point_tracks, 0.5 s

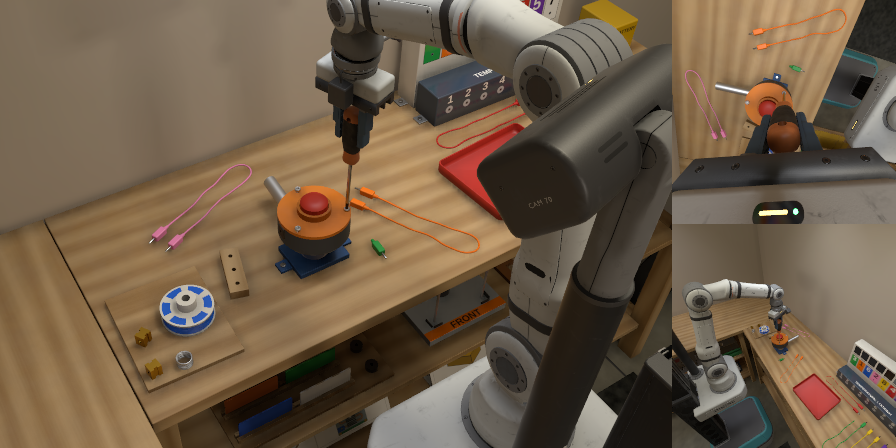R 25 -139 1269, -2 70 71, 80 44 -41, 31. Base. Camera 1920, 2 -71 -71
0: (354.4, 67.2, 1.184)
1: (337.9, 125.8, 1.280)
2: (364.7, 139.2, 1.258)
base: (0.000, 0.000, 0.000)

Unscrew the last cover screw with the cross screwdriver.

0: (353.0, 67.9, 1.186)
1: (336.4, 131.5, 1.273)
2: (363.4, 134.5, 1.269)
